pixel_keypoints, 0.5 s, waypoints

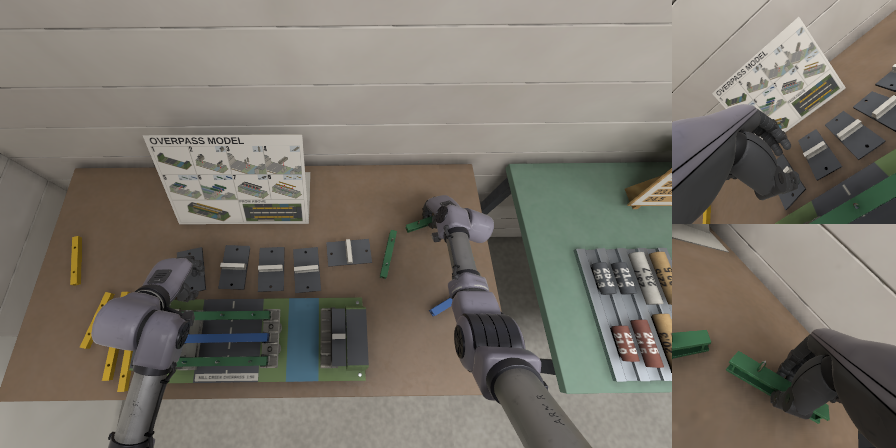R 295 -14 976, 0 36 93, -30 -89 34, 11, tips 15 30 124, 21 56 126, 5 54 125, -11 40 65, -27 38 59. L -331 139 726, 0 37 93, 0 93 -37, 32, tips 15 -23 124, 23 -70 125, 5 -70 125, -11 -40 66, -27 -37 59. Base. Head 0 69. Camera 935, 0 -36 -93

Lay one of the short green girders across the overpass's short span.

R608458455596488462593480458t502522493i499486495m500490495r500500495l500500495 L335569500358604498362568502t500501500i500500500r500500500l500499500 B500500500 E499500
